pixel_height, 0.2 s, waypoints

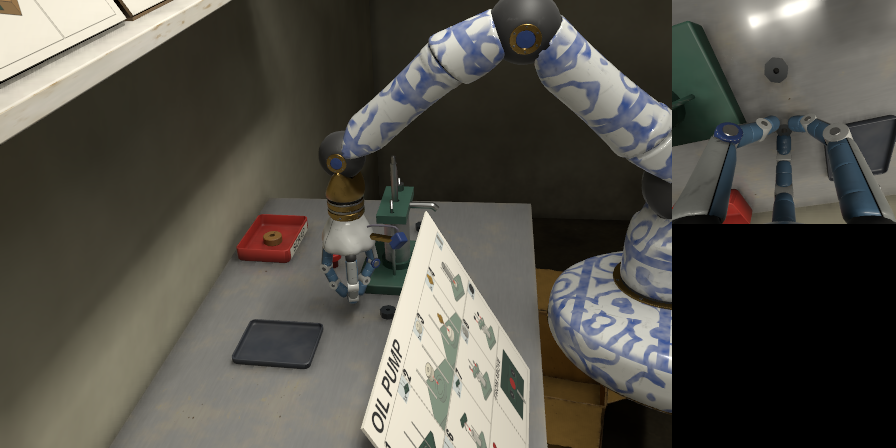R -24 676 1030, -1 100 0, -83 -1 -56, 13, tips 0 -14 146, 12 7 146, -12 7 146. Base. Camera 721, -4 47 88, 100 8 0

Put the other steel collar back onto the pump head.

R350263097500500500487t500507497i491494495m509495495 B500500500
